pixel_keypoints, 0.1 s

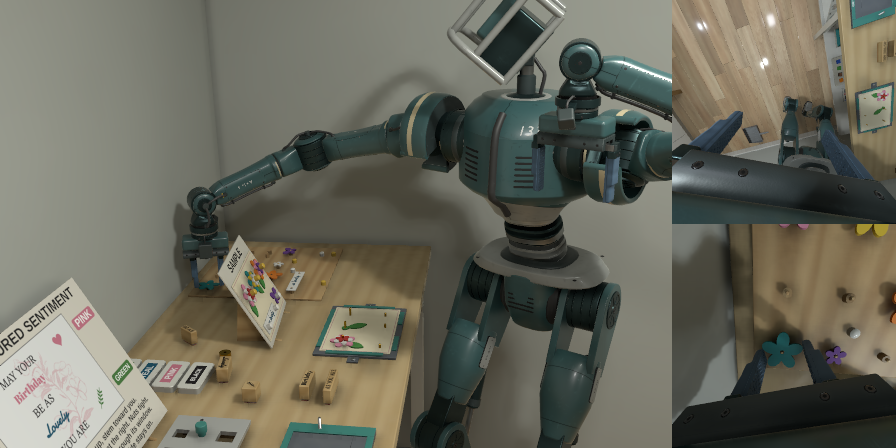R -316 142 1966, 3 94 34, 99 -8 13, 50. L 388 -58 1295, 4 94 33, -76 -18 62, 110. Base. Camera 790, -4 -94 -33

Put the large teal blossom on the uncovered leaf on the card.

R369512499360581499385578499 L738338500 B500500500
